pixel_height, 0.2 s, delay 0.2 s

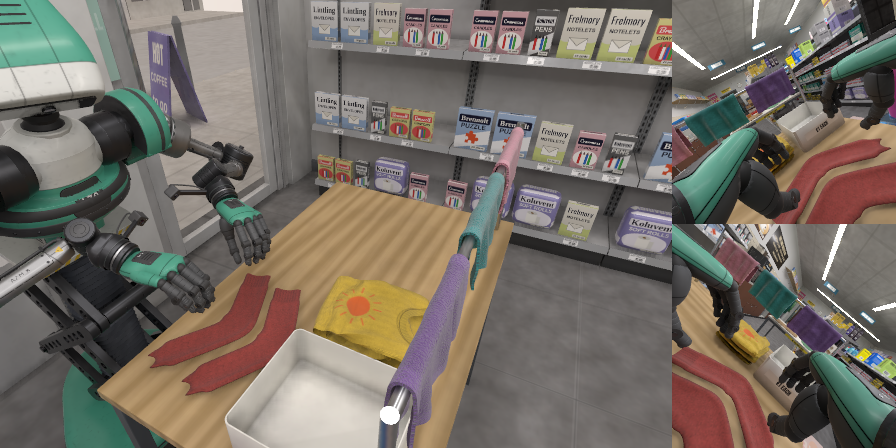R -270 524 546, 44 89 -13, 87 -46 -20, 44, tips 15 17 124, 21 76 126, 4 77 125, -13 77 121, -27 79 110. L -207 530 682, 18 87 -45, -66 45 61, 44, tips 15 -18 124, 21 -76 126, 4 -76 126, -13 -77 122, -28 -78 110. Base. Camera 666, -1 55 84, 100 2 0

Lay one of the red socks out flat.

R192317125503478513495t500503500i500498500m500499500r500498500l500499500 L257260119514522504497t501497500i500502500m500502500r500501500l500501500 B500500500
